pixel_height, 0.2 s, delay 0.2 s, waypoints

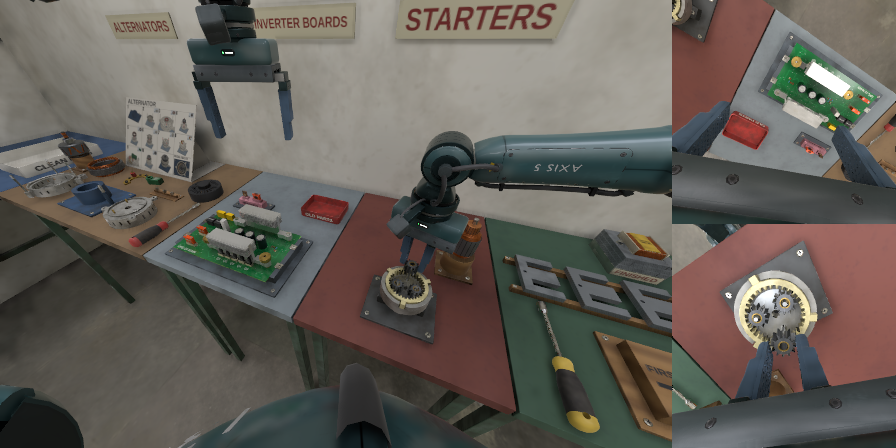R 152 335 293, 0 100 0, -80 0 60, 26. L -141 120 396, 0 100 0, -100 0 8, 110. Base. Camera 463, 0 63 77, 100 0 0

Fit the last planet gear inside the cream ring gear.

R412260128500500500496 L252130343 B501500500
